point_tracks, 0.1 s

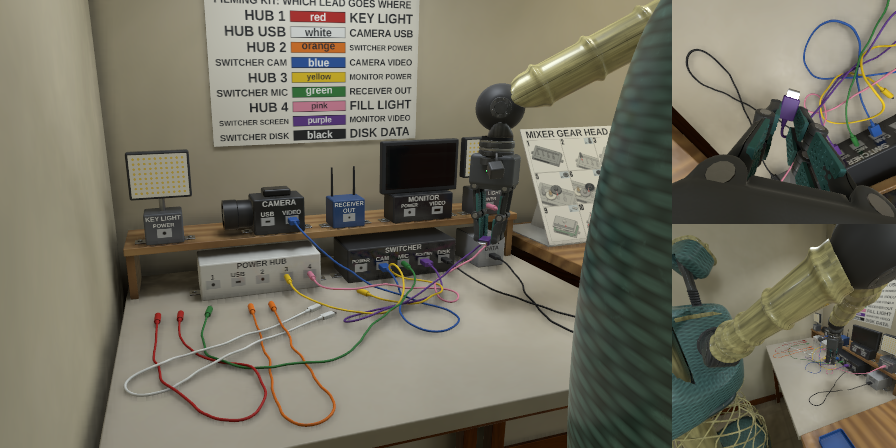R 293 14 1021, -2 98 21, -85 -13 51, 19. Base. Camera 431, -1 -97 -26
0: (493.8, 167.5, 0.995)
1: (498.7, 231.6, 1.011)
2: (478.4, 228.8, 1.031)
base: (0.000, 0.000, 0.000)

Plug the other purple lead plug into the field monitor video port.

0: (491.4, 165.9, 1.010)
1: (491.2, 229.1, 1.026)
2: (478.6, 225.9, 1.049)
